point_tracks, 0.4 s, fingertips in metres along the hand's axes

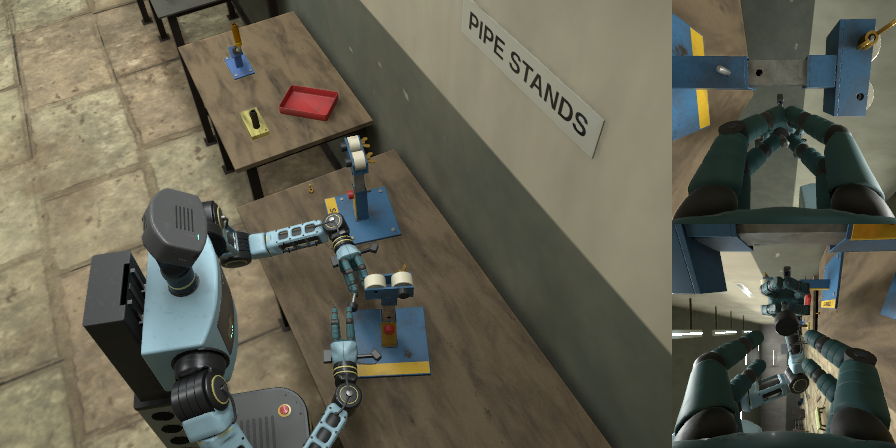R 18 241 1643, -3 -81 59, 8 59 81, 42, tips 18 -29 131, 19 29 131, -19 29 131, -19 -29 131. L 67 170 1691, 30 73 -62, -8 -63 -77, 0, tips 19 8 130, 19 -5 130, -19 -11 132, -19 10 132. Base. Camera 2375, -8 -63 -77
0: (343.8, 359.5, 1.572)
1: (340.9, 310.5, 1.619)
2: (342.7, 321.6, 1.668)
3 thumb: (0.018, -0.029, 0.131)
4 index: (0.019, 0.029, 0.131)
5 middle: (-0.019, 0.029, 0.131)
6 ring: (-0.019, -0.029, 0.131)
10: (346.0, 253.0, 1.765)
11: (359.9, 284.9, 1.683)
12: (360.3, 289.1, 1.698)
13 thumb: (0.019, 0.008, 0.130)
14 index: (0.019, -0.005, 0.130)
15 middle: (-0.019, -0.011, 0.132)
16 ring: (-0.019, 0.010, 0.132)
base: (0.000, 0.000, 0.000)

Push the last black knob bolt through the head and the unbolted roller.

0: (345.7, 354.1, 1.590)
1: (342.7, 305.2, 1.630)
2: (344.3, 315.5, 1.682)
3 thumb: (0.018, -0.028, 0.131)
5 middle: (-0.019, 0.028, 0.131)
10: (345.9, 252.9, 1.765)
11: (359.8, 284.9, 1.683)
12: (360.2, 289.0, 1.698)
13 thumb: (0.019, 0.006, 0.130)
14 index: (0.019, -0.002, 0.129)
15 middle: (-0.019, -0.004, 0.129)
16 ring: (-0.019, 0.002, 0.129)
